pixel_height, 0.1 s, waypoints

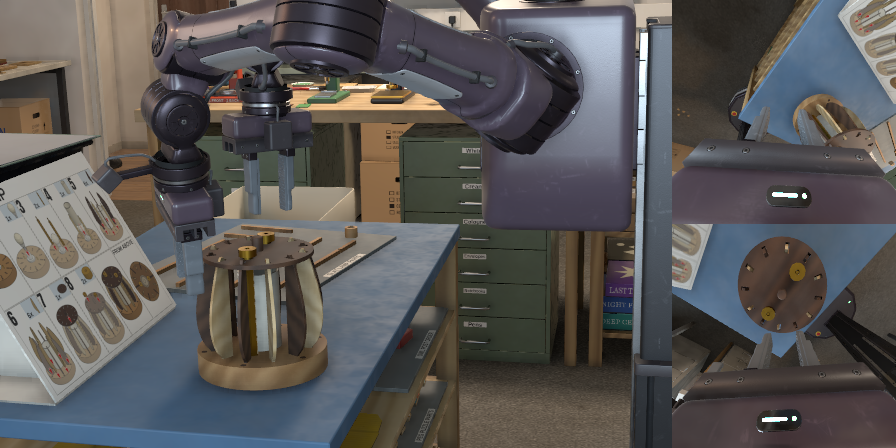R -99 324 1456, -1 100 0, 89 1 46, 34. L -189 374 1294, -1 98 20, -34 -19 92, 40. Base. Camera 574, -1 24 97, 100 4 0

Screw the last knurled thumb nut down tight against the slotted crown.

R293177284501499499500 L189275200500500500500 B500500500
